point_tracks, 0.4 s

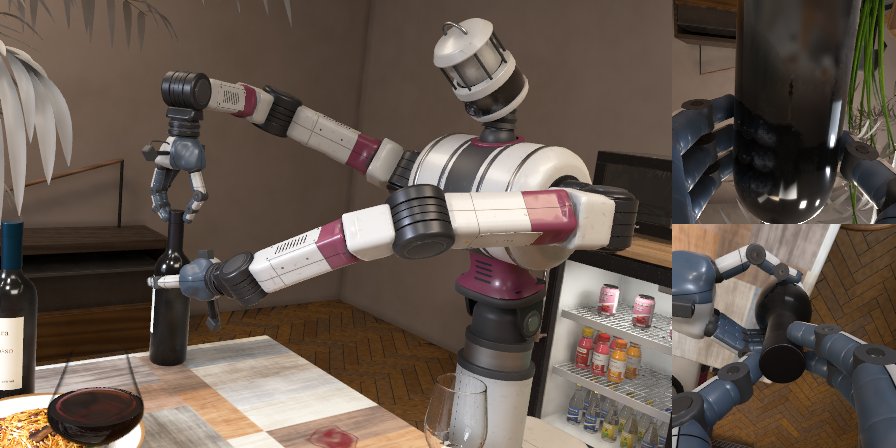R -303 -22 1360, -10 98 17, -88 -17 45, 24, tips 0 -22 145, 23 12 146, 0 20 146, -23 78 145. L -316 108 1376, -69 6 72, -72 5 -70, 65, tips 0 44 145, 23 -39 146, 0 -39 146, -23 -37 146. Camera 540, 10 -98 -17
0: (181.9, 149.5, 1.339)
1: (186.9, 213.4, 1.350)
2: (169.1, 209.7, 1.370)
3: (0.000, -0.022, 0.145)
4: (0.023, 0.012, 0.146)
5: (0.000, 0.020, 0.146)
6: (-0.023, 0.078, 0.145)
10: (207.9, 278.0, 1.290)
11: (153.9, 280.5, 1.347)
12: (191.9, 276.0, 1.406)
13: (0.000, 0.044, 0.145)
14: (0.023, -0.039, 0.146)
15: (0.000, -0.039, 0.146)
16: (-0.023, -0.037, 0.146)

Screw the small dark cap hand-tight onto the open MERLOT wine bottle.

0: (183.7, 149.7, 1.336)
1: (179.6, 213.2, 1.343)
2: (179.4, 210.5, 1.371)
3: (0.000, 0.002, 0.135)
4: (0.023, -0.005, 0.138)
5: (0.000, -0.001, 0.138)
10: (208.0, 278.1, 1.290)
11: (157.2, 280.2, 1.352)
12: (188.5, 276.4, 1.401)
13: (0.000, 0.017, 0.139)
14: (0.023, -0.024, 0.144)
15: (0.000, -0.022, 0.144)
16: (-0.023, -0.022, 0.144)
